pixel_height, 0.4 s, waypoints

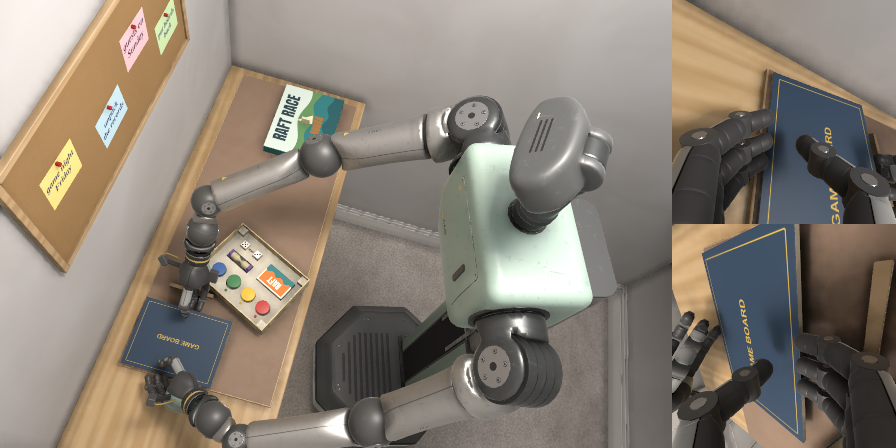R -192 1346 407, -15 80 -57, 20 59 78, 19, tips 0 -19 145, 23 18 146, 0 18 147, -23 18 146. L -242 1356 247, -64 57 52, 22 -51 83, 20, tips 0 20 145, 23 -18 147, 0 -18 147, -23 -21 147. Base. Camera 1408, 12 89 44, 99 -14 0

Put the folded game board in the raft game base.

R187309060500500500501t500500500i500500500m500500500r500500500 L161368051500500500499t500500500i500500500m500500500r500503499 B500500500
